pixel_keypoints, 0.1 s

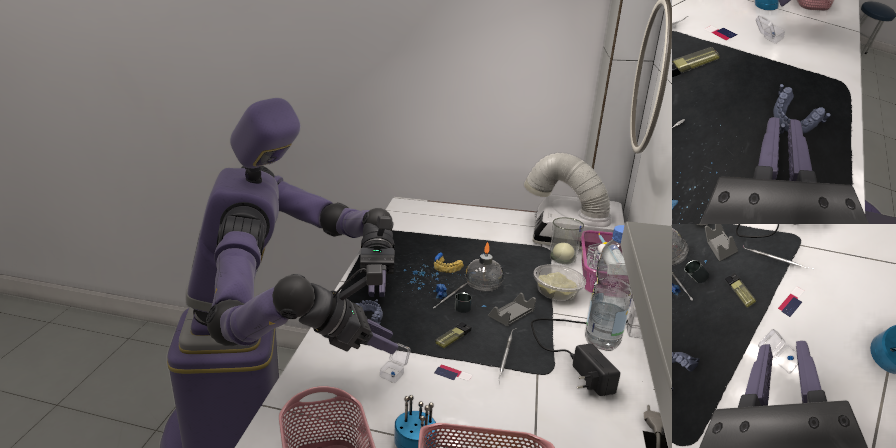R 82 188 944, 82 44 36, 17 42 -89, 24. L 81 131 1159, -6 75 -65, -100 -1 8, 9. Camera 643, -2 -91 -42

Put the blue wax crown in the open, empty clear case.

R479616490538647493546673488 L540510501528578501551579500
